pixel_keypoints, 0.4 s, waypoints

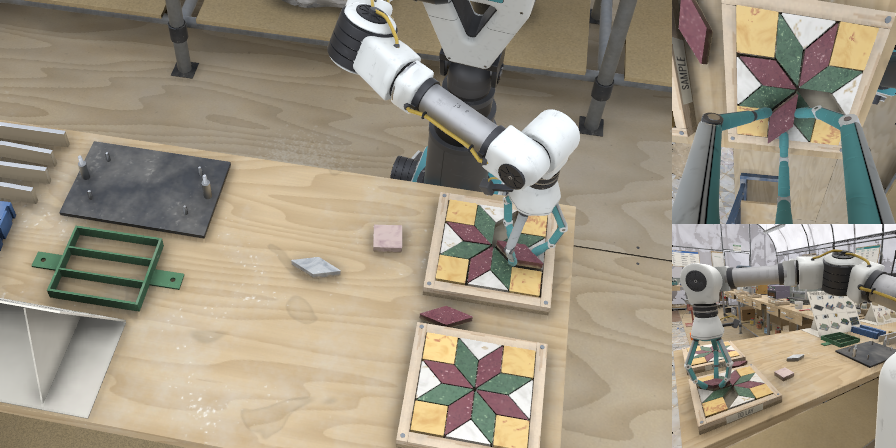R 334 47 1726, 0 61 79, 57 -65 50, 39, tips 0 -28 200, 21 12 199, -22 12 199. Base. Camera 1446, -1 -61 -79

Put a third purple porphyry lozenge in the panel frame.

R692479503676552505688528501t500507498i497495498m504494498
